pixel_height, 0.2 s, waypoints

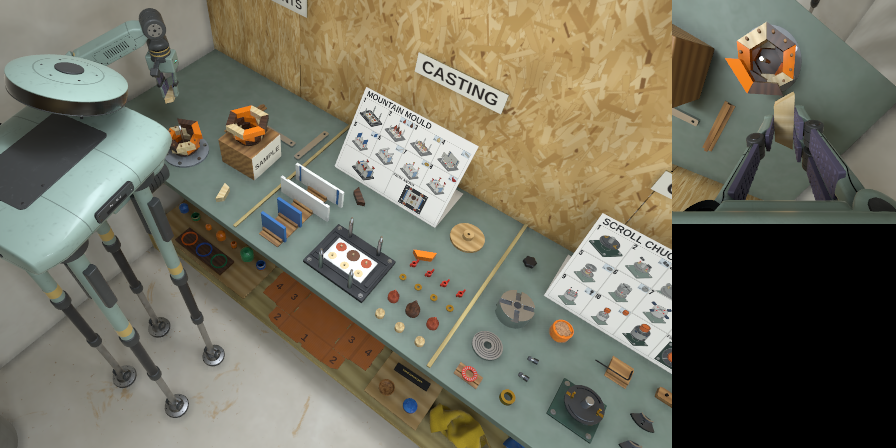R -502 1113 1352, 0 100 1, -100 0 9, 22. Base. Camera 1318, 4 81 59, 100 -5 0

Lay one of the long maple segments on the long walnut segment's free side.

R166097195499537500490 B500500500
